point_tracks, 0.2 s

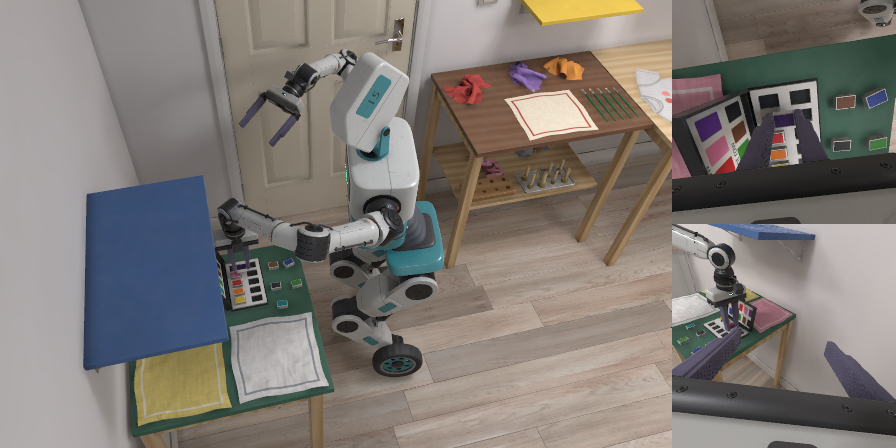R -256 -300 2009, -61 78 -17, -76 -50 41, 128. L -302 132 1949, -1 65 76, 97 -18 16, 31. Base. Camera 2419, 1 -65 -76
0: (279.6, 104.4, 2.030)
1: (273.1, 141.6, 1.979)
2: (241.2, 121.8, 2.040)
10: (235.6, 240.6, 1.858)
11: (248.1, 262.8, 1.953)
12: (232.0, 265.9, 1.945)
base: (0.000, 0.000, 0.000)

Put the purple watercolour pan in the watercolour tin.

0: (279.6, 104.4, 2.031)
1: (273.1, 141.6, 1.979)
2: (241.2, 121.9, 2.040)
10: (228.8, 237.9, 1.870)
11: (240.7, 260.1, 1.965)
12: (225.7, 263.0, 1.957)
